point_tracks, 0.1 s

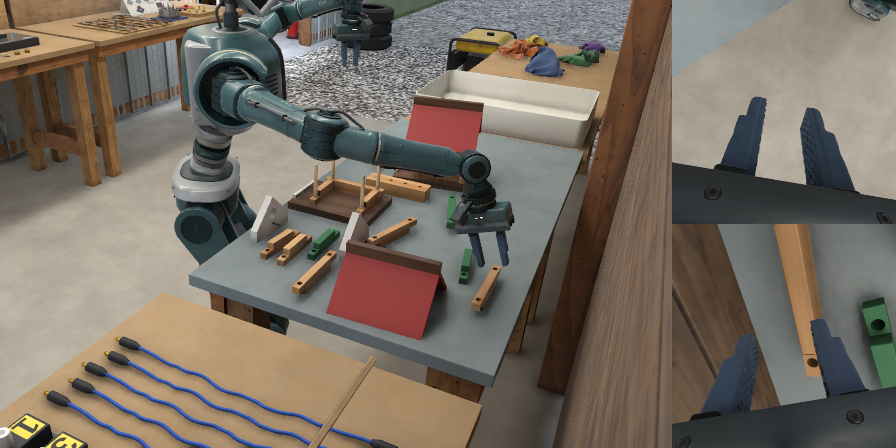R 329 76 1286, 27 92 30, -84 8 53, 41. L 45 -521 1970, -4 88 48, -94 14 -32, 28. Base. Camera 736, 4 -88 -47
0: (480.1, 206.3, 1.251)
1: (506.1, 258.3, 1.270)
2: (477.8, 259.8, 1.302)
10: (350.7, 22.6, 1.912)
11: (342.0, 61.5, 1.962)
12: (355.8, 60.7, 1.977)
base: (0.000, 0.000, 0.000)

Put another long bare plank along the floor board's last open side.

0: (479.8, 207.4, 1.255)
1: (505.9, 259.2, 1.274)
2: (477.7, 260.7, 1.306)
10: (350.6, 22.6, 1.912)
11: (341.9, 61.5, 1.962)
12: (355.7, 60.8, 1.977)
